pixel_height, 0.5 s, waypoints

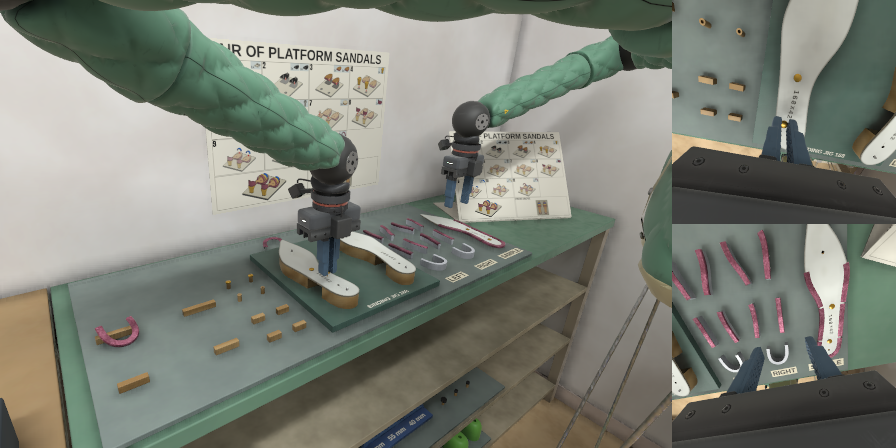R 333 311 970, 0 100 -1, 80 1 61, 58. L -1 352 653, 0 100 0, 80 0 60, 9. Camera 441, 2 37 93, 100 -4 0

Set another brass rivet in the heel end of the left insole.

R456200131500500500500 L338271082500500500491
